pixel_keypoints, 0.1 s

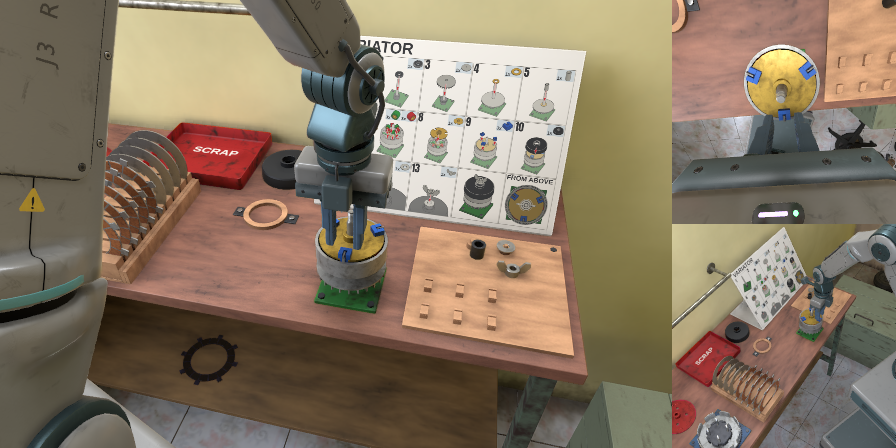R 12 16 681, 2 77 64, 97 15 -20, 26. Camera 578, -2 -77 -64

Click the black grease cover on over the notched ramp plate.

R505359470488477473523485473
